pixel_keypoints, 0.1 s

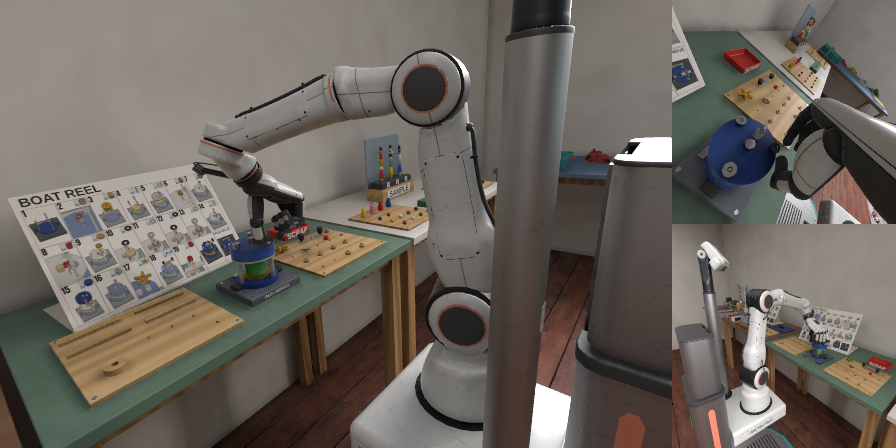R -149 46 917, 7 95 30, 55 -29 79, 10, tips 24 43 155, 25 88 156, 9 62 105, -14 57 93, -30 56 84. Base. Camera 426, -8 -95 -30

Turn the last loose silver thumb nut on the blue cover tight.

R433455515434527511444519517t500500500i500501499m500500500r500500500l500500500
